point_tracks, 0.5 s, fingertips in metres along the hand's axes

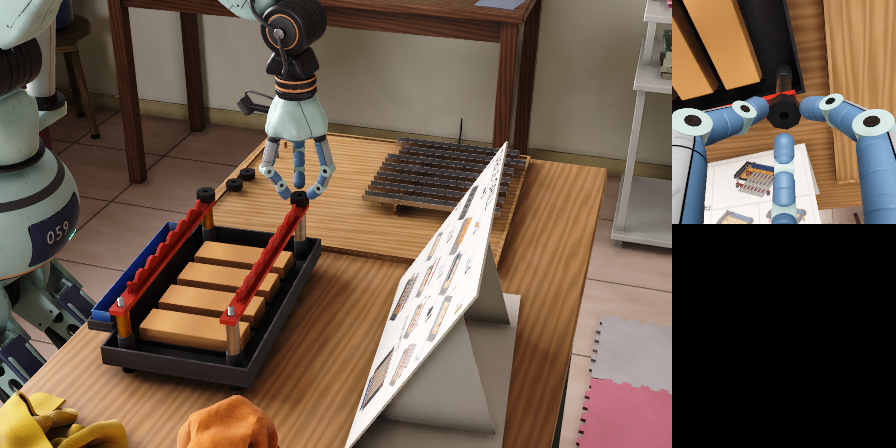R -56 -57 1461, 1 88 48, 86 -25 44, 29, tips 0 -22 147, 20 11 147, -19 11 147. Base. Camera 1585, -1 -87 -48
0: (295.7, 111.5, 1.403)
1: (283.6, 189.3, 1.450)
2: (311.9, 181.7, 1.471)
3 thumb: (0.000, -0.022, 0.147)
4 index: (0.020, 0.011, 0.147)
5 middle: (-0.019, 0.011, 0.147)
base: (0.000, 0.000, 0.000)

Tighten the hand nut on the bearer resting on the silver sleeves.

0: (295.6, 111.7, 1.403)
1: (298.7, 193.0, 1.440)
2: (297.2, 178.5, 1.482)
4 index: (0.020, 0.012, 0.147)
5 middle: (-0.020, 0.011, 0.147)
